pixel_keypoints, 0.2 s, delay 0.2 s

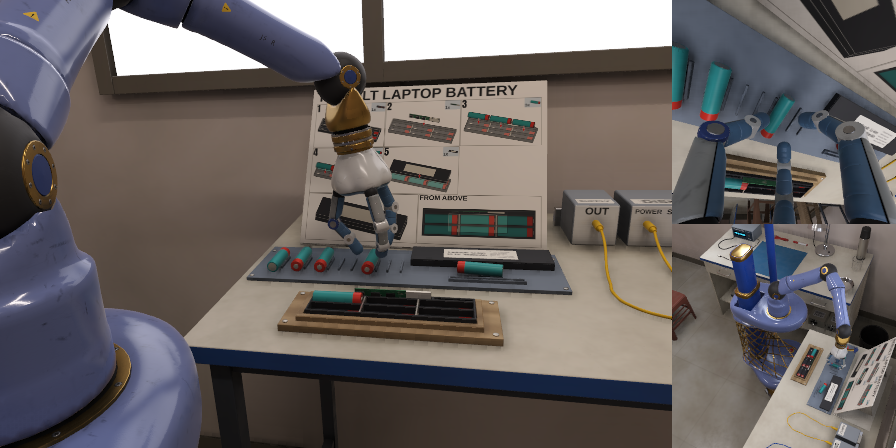R 60 30 791, 22 94 27, 94 -13 -31, 38, tips 0 -27 146, 24 14 146, -23 14 147. Base. Camera 315, -5 -95 -31

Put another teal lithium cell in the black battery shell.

R524424503519539504558531502t500500500i500500500m500500500 B500500500
